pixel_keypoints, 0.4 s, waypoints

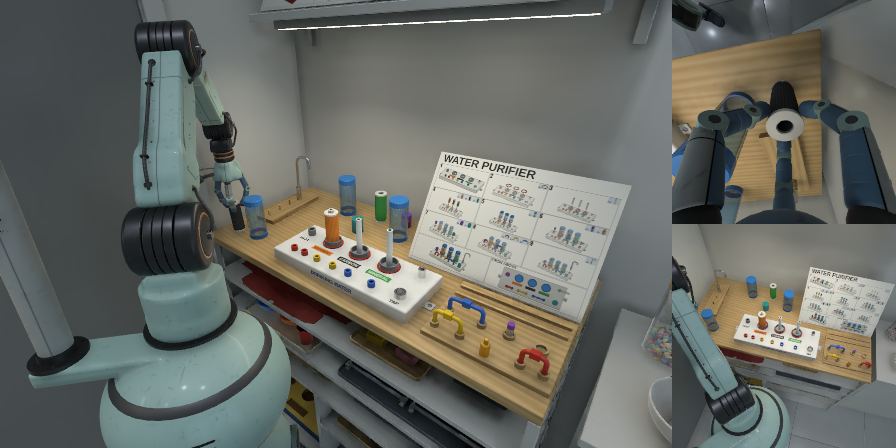R -326 -63 1189, 5 87 49, -15 -47 87, 36, tips 0 -25 147, 23 14 147, -22 13 147. Base. Camera 591, -5 -88 -48

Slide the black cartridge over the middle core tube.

R398389488404447495405440483t500512496i489493494m514492494 B500500500
